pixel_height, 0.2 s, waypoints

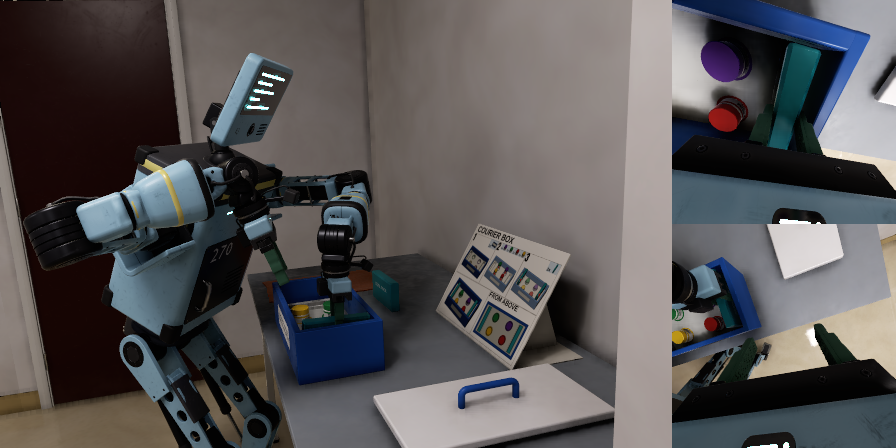R -126 282 996, 34 94 5, 14 0 -99, 81. L -26 472 1187, -4 100 0, 24 1 -97, 30. Base. Camera 591, -1 19 98, 100 6 0

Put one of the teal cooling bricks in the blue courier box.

R280271310 L335329102501500498491 B500500500
